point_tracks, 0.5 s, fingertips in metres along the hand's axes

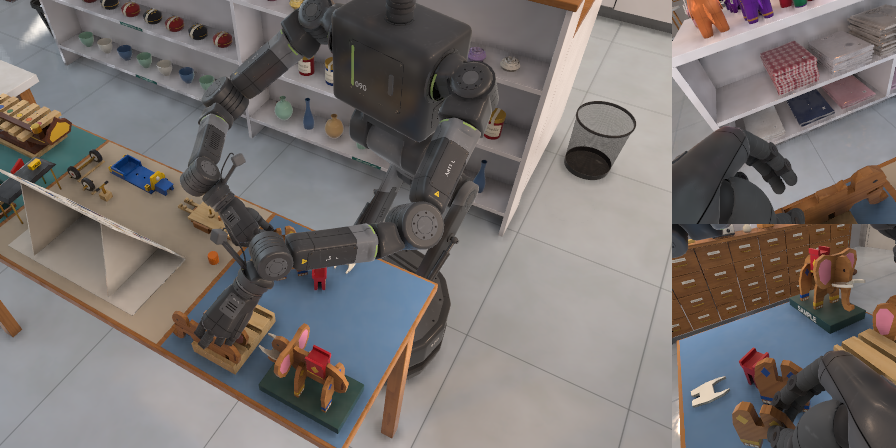R -146 30 1407, 66 36 66, 25 72 -65, 4, tips 14 36 124, 24 55 126, 6 56 125, -11 43 56, -22 42 51. L -248 210 1183, -32 48 82, 51 -64 58, 21, tips 15 -29 125, 23 -64 125, 6 -65 125, -10 -40 66, -21 -39 59. Base. Camera 1149, 0 -67 -74
0: (234.8, 216.8, 1.327)
1: (272.6, 231.9, 1.414)
2: (274.4, 239.2, 1.399)
3 thumb: (0.014, 0.036, 0.124)
4 index: (0.024, 0.055, 0.126)
5 middle: (0.006, 0.056, 0.125)
6 ring: (-0.011, 0.043, 0.056)
7 little: (-0.022, 0.042, 0.051)
10: (221.2, 305.8, 1.085)
11: (217.7, 320.3, 1.194)
12: (204.9, 335.4, 1.171)
13 thumb: (0.015, -0.029, 0.125)
14 index: (0.023, -0.064, 0.125)
15 middle: (0.006, -0.065, 0.125)
16 ring: (-0.010, -0.040, 0.066)
17 little: (-0.021, -0.039, 0.059)
base: (0.000, 0.000, 0.000)

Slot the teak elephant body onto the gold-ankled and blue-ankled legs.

0: (235.1, 220.4, 1.342)
1: (274.3, 235.8, 1.423)
2: (275.3, 242.1, 1.410)
3 thumb: (0.015, 0.039, 0.124)
4 index: (0.024, 0.053, 0.125)
5 middle: (0.007, 0.055, 0.124)
6 ring: (-0.011, 0.044, 0.055)
7 little: (-0.021, 0.041, 0.052)
10: (221.5, 316.4, 1.118)
11: (216.3, 331.6, 1.224)
12: (207.3, 342.6, 1.207)
13 thumb: (0.015, -0.035, 0.125)
14 index: (0.023, -0.059, 0.125)
15 middle: (0.006, -0.059, 0.126)
